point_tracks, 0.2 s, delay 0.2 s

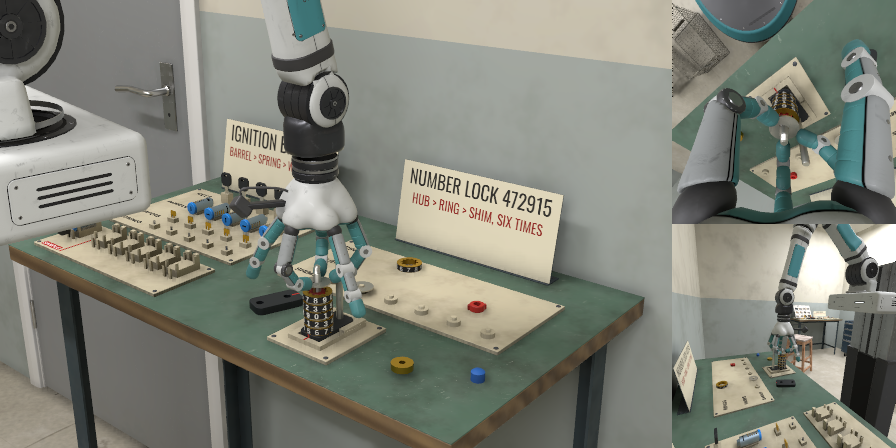R -24 79 1244, 2 94 35, 67 -27 69, 30, tips 0 -23 133, 94 -30 143, 14 18 132, -14 18 132, -98 -32 141. Base. Camera 593, -1 -94 -35
0: (315.0, 197.2, 1.202)
1: (304.4, 288.1, 1.227)
2: (329.7, 276.3, 1.262)
3: (0.000, -0.023, 0.133)
4: (0.094, -0.030, 0.143)
5: (0.014, 0.018, 0.132)
6: (-0.014, 0.018, 0.132)
7: (-0.098, -0.032, 0.141)
base: (0.000, 0.000, 0.000)

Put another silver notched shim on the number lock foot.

0: (315.1, 206.0, 1.206)
1: (308.5, 294.6, 1.236)
2: (326.2, 286.1, 1.260)
3: (0.000, -0.020, 0.131)
5: (0.012, 0.015, 0.130)
6: (-0.013, 0.016, 0.131)
7: (-0.102, -0.033, 0.138)
